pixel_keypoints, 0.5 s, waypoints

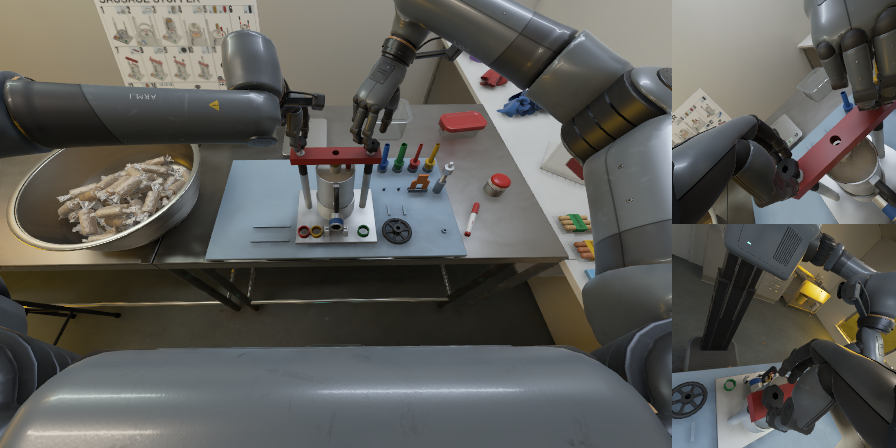R 86 -201 536, 0 53 85, -70 61 -38, 47, tips 17 15 124, 26 79 125, 6 78 124, -13 40 67. L -84 -194 545, 0 53 85, -12 84 -52, 27, tips 17 -23 123, 25 -66 125, 6 -67 124, -14 -42 56. Base. Head 0 58. Camera 653, 0 -52 -85

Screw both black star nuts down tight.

R546280499547353502526376497t500499500i500500500m500500500r500500500 L455300522461384525464370511t502482495i499510498m500507497r500501500 B500500500
